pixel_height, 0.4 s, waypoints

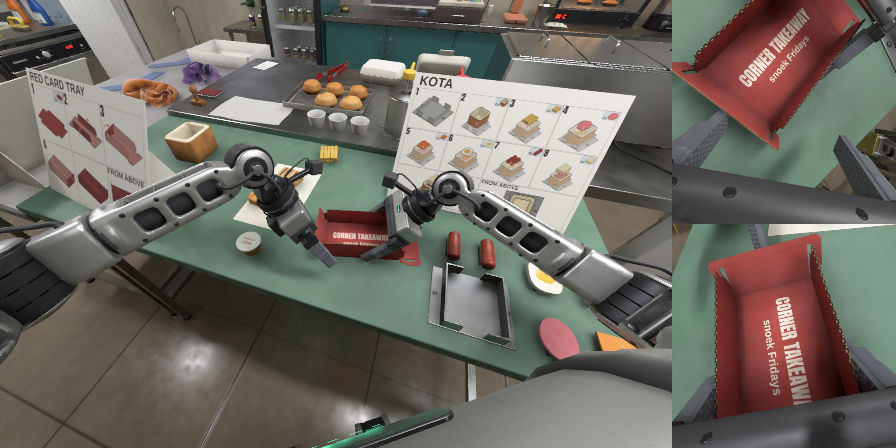R 72 447 348, -67 74 5, 7 0 100, 101. L -35 408 302, 47 88 -4, 38 -24 -89, 110. Base. Head -15 49. Camera 463, 0 76 65, 100 0 0

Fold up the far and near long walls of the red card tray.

R366236012501500499498 L325240060498500484499 B500500500 E500500
